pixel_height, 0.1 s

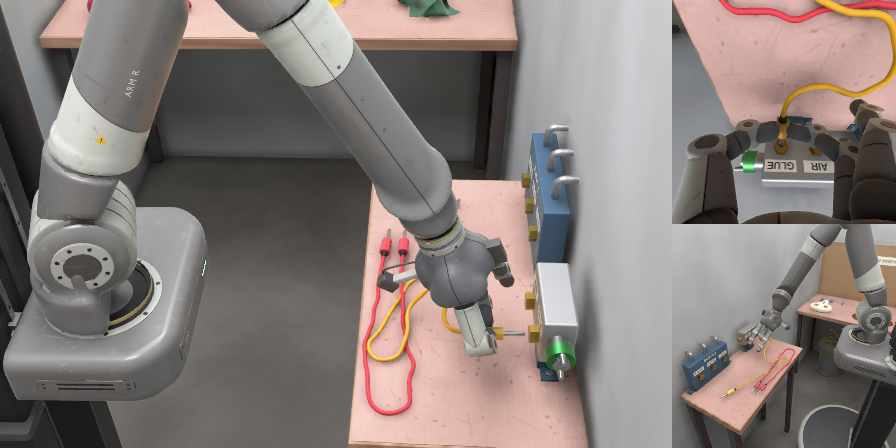R 168 881 800, 38 93 -2, 8 -1 100, 8, tips 0 -18 158, 30 94 176, 0 13 160, -30 94 176. Camera 969, -3 65 76, 100 4 0

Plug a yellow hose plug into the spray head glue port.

R493329089501499502492t500509495i500500500m500486492r500500500
